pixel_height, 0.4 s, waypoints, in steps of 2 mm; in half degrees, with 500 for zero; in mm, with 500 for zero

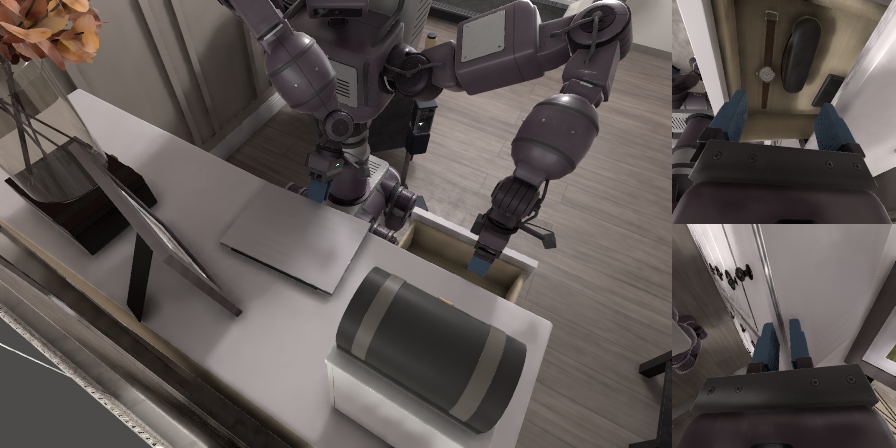R -48 733 605, -26 82 -51, -37 -57 -73, 17. L 326 759 450, -8 99 -15, -52 -17 -84, 83. Camera 1829, -1 82 58, 100 1 0

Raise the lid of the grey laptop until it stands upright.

R317194548 L491240561505500498500
